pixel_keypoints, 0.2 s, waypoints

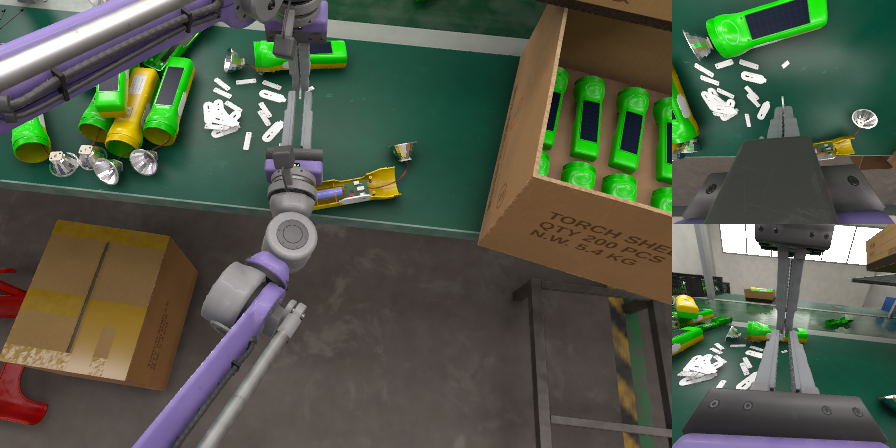R -56 -192 736, 3 -92 40, 100 4 1, 13. L -55 -221 737, -2 41 91, 100 4 1, 1. Camera 677, 2 -40 -91

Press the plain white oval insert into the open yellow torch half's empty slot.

R457419496453318498474320498 L461189505470282504459281504
